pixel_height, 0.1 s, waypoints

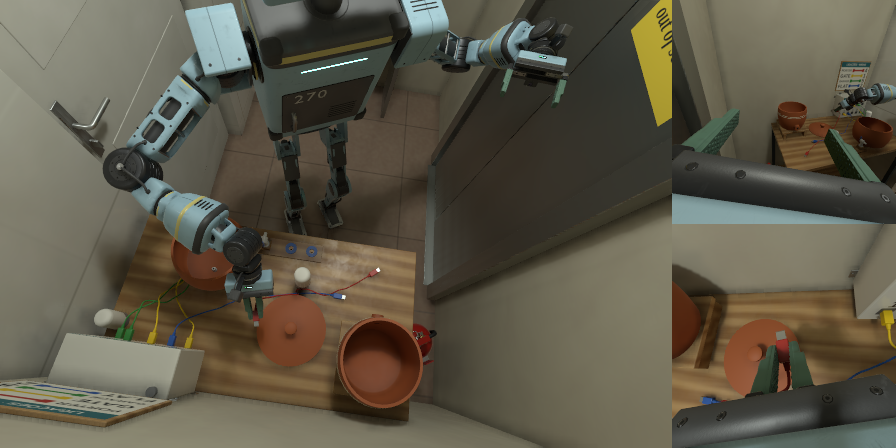R -143 919 108, 8 77 -63, -99 1 -11, 15. L 526 619 601, -40 7 -91, -89 19 41, 110. Base. Camera 1103, 7 93 37, 100 -7 0

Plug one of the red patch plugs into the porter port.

R225314180500516500485 L528095484498500499500 B500500500
